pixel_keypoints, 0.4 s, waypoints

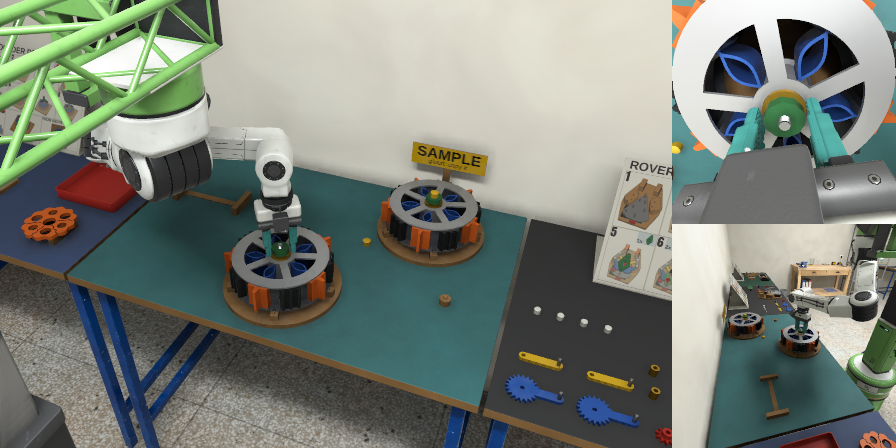R -126 52 1368, 0 80 60, -97 15 -20, 45. Base. Camera 984, 0 -80 -60

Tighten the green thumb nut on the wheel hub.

R441468501451522513437545488
